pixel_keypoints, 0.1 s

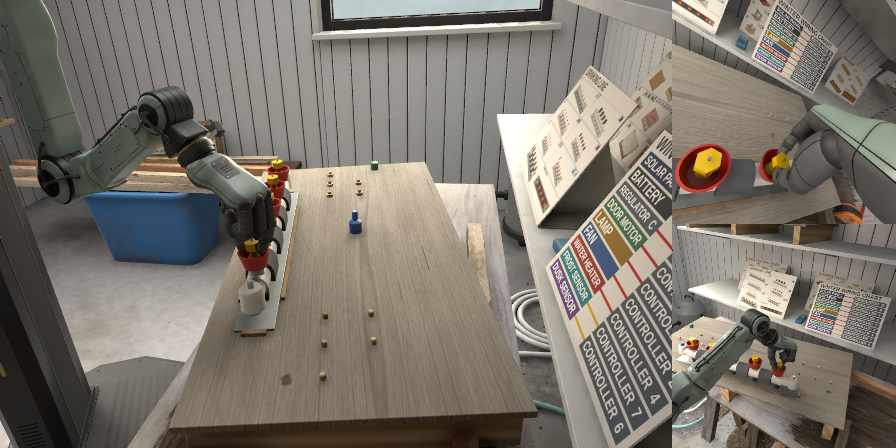R -147 31 902, 8 90 44, 86 17 -49, 10, tips 16 36 149, 23 75 151, 8 54 83, -14 50 75. Base. Camera 1264, -7 -90 -44

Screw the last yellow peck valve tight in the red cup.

R405430500411522497420526503t507505499i498496499m500500500r500499500 B500500500
